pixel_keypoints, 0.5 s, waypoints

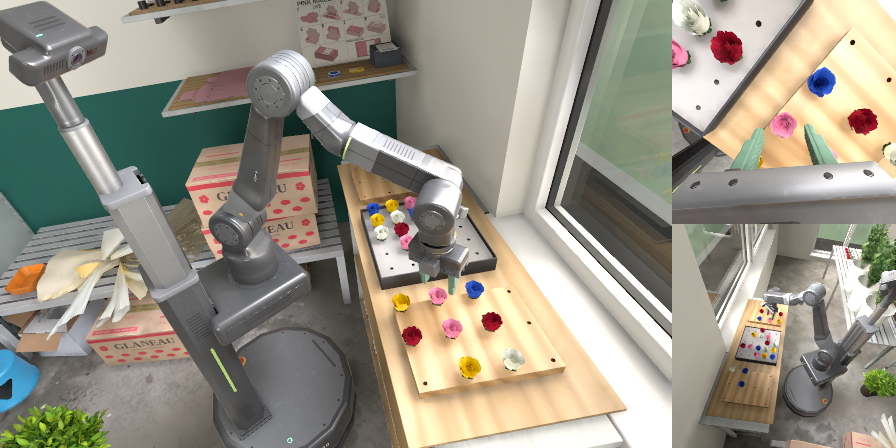R 225 129 833, 20 71 68, 79 30 -54, 52. Base. Camera 751, -12 -78 -62

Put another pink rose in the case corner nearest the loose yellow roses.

R599556539587597532613615538 B500500500
